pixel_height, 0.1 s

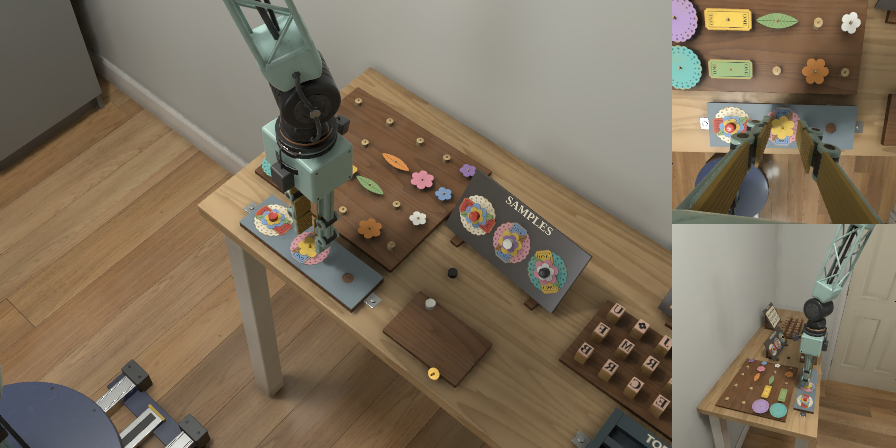R -51 1118 789, 1 100 0, 66 0 -75, 42. Base. Camera 1185, -1 81 58, 100 1 0

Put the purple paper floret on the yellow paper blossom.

R332219067500515501496 B500500500
